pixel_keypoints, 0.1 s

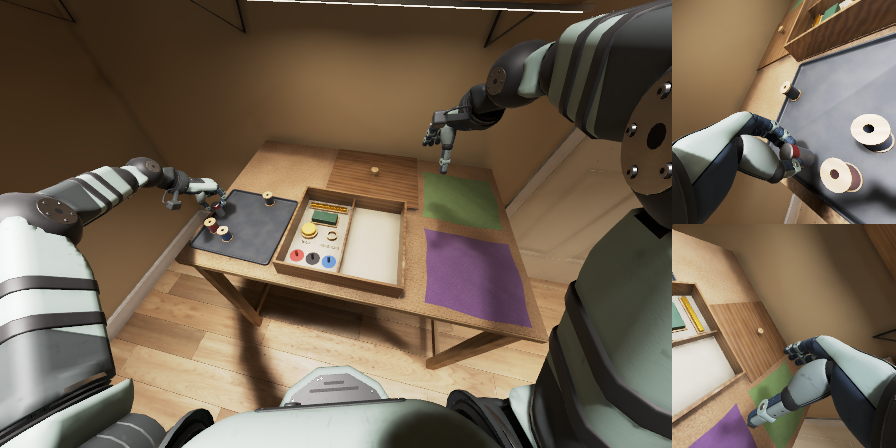R 210 -147 474, 0 63 78, -6 -78 63, 81, tips 13 -10 103, 18 89 104, 3 90 105, -11 90 102. L -373 -58 701, 0 63 78, -68 57 -46, 17, tips 13 -23 104, 20 -52 105, 5 -53 105, -8 -34 53. Base. Head -3 51. Camera 577, 0 -63 -78

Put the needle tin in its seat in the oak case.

R622304499 L355403438371458450378452441t501488497i499505498m500507497r500500498 B500500500
